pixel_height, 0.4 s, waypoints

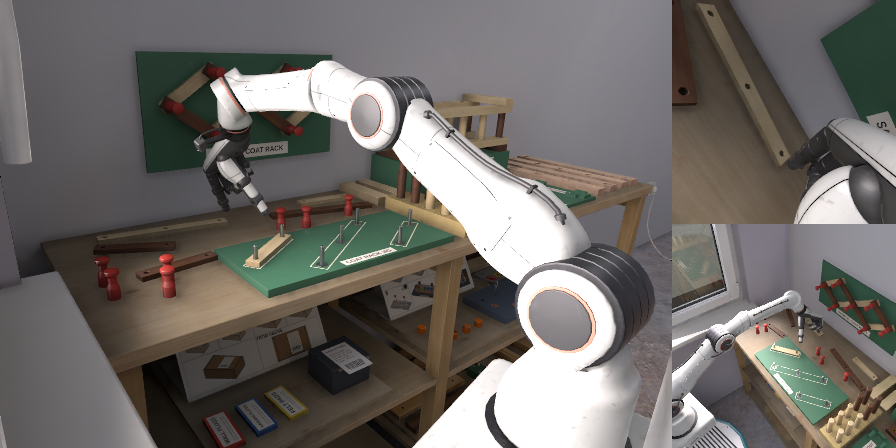R -211 372 1147, 37 92 11, -70 19 68, 95, tips 22 -13 176, 21 144 178, 9 62 105, -14 57 93, -30 55 85. Base. Camera 444, 1 34 94, 100 -3 0

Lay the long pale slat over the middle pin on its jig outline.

R236209058499497504500t500500500i500502500m500500500r500500499l500500499
